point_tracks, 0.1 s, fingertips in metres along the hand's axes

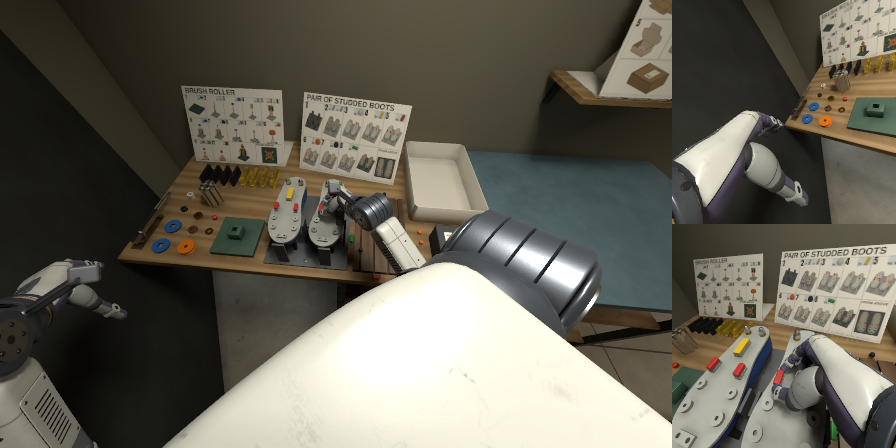R -42 -51 698, -66 36 66, 12 -82 56, 11, tips 15 30 124, 15 65 125, 6 45 63, -10 42 56, -22 42 51. L -437 126 426, -5 41 91, 69 67 -27, 96, tips 15 12 123, 21 -106 124, 4 -106 125, -13 -107 122, -28 -104 102. Base. Head -40 54. Camera 672, 0 -58 -81
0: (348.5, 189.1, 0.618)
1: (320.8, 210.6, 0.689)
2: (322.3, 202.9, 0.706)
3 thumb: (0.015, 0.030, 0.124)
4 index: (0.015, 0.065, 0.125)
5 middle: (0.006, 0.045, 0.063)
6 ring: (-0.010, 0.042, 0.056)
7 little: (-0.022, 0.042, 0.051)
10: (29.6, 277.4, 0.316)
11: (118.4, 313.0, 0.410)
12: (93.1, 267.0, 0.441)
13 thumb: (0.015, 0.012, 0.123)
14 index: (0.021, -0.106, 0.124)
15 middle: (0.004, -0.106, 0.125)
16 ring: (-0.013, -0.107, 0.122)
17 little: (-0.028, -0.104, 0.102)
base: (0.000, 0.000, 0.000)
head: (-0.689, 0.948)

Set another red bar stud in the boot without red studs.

0: (348.1, 189.5, 0.620)
1: (320.8, 209.5, 0.693)
2: (321.8, 204.5, 0.705)
3 thumb: (0.014, 0.043, 0.121)
4 index: (0.017, 0.053, 0.121)
5 middle: (0.006, 0.044, 0.063)
6 ring: (-0.010, 0.043, 0.056)
10: (29.5, 277.5, 0.316)
11: (118.4, 313.1, 0.410)
12: (93.0, 267.1, 0.441)
